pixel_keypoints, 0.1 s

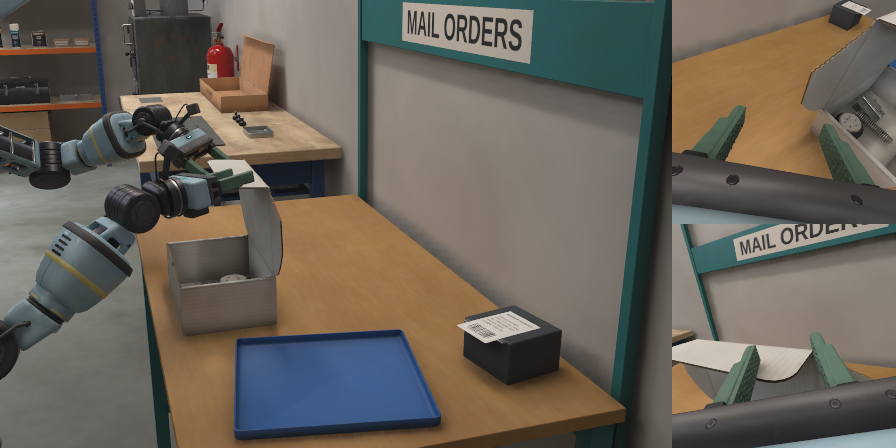R -179 -86 1391, 74 -29 60, 65 11 -75, 55. L -262 -117 1758, 79 60 -16, -45 38 -81, 80. Base. Camera 1421, -1 -95 -30

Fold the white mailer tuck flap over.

R347444462387430477422432466 L345377500372433500397413500
